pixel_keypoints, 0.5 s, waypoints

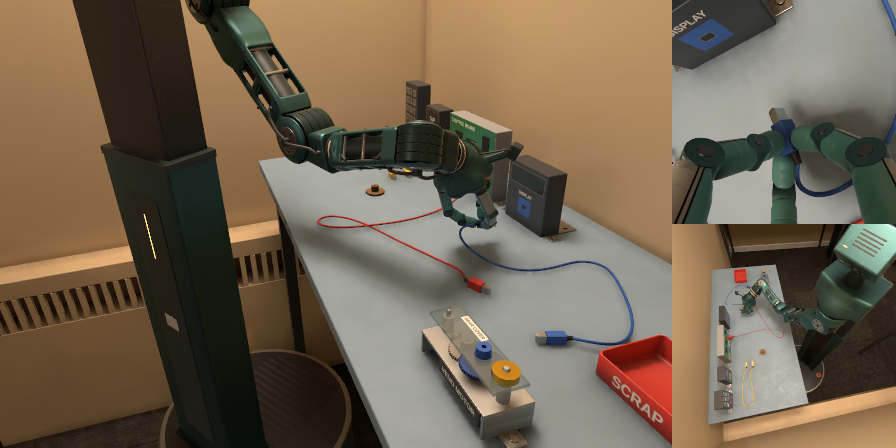R 262 -11 898, 45 67 59, -50 73 -46, 9, tips 0 -9 150, 13 8 153, -12 7 152. Base. Camera 461, -6 -89 -44

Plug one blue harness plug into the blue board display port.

R579367691617431622614438623t500502499i489494495m509495495 B500500500
